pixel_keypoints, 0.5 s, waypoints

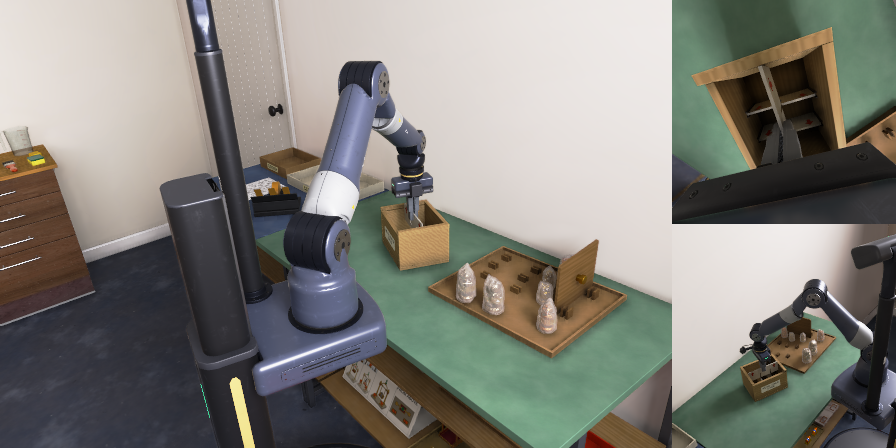R 228 -26 1525, 10 89 44, 98 -17 13, 3. Base. Camera 782, -9 -90 -43

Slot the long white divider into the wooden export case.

R574446510574501510578501510
